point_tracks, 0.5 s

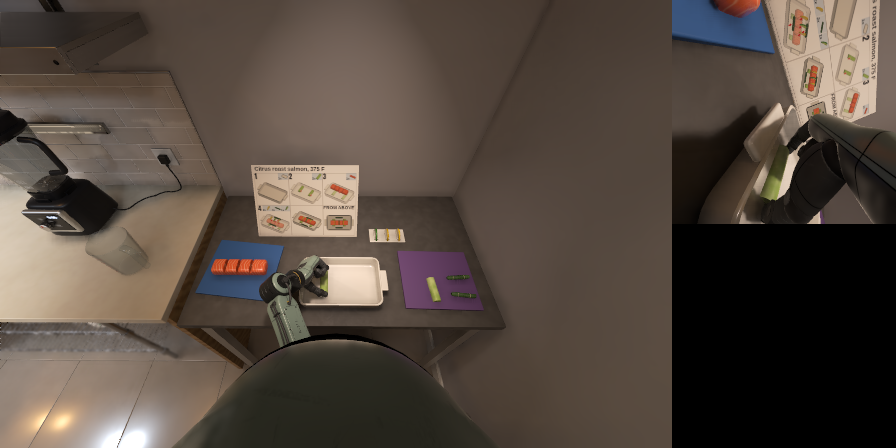R -44 207 923, 61 50 61, 0 -77 63, 57, tips 18 4 149, 19 107 150, 8 54 76, -14 51 67. Base. Head 0 50. Camera 1724, 0 -64 -77
0: (300.7, 266.0, 0.850)
1: (322.8, 288.8, 0.899)
2: (323.5, 269.7, 0.948)
3: (0.018, 0.004, 0.149)
4: (0.019, 0.107, 0.150)
5: (0.008, 0.054, 0.076)
6: (-0.014, 0.051, 0.067)
base: (0.000, 0.000, 0.000)
head: (0.001, 0.874)

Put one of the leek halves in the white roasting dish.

0: (300.7, 266.0, 0.850)
1: (322.8, 289.0, 0.899)
2: (323.5, 269.4, 0.949)
3: (0.018, 0.003, 0.148)
4: (0.019, 0.108, 0.150)
head: (0.004, 0.874)
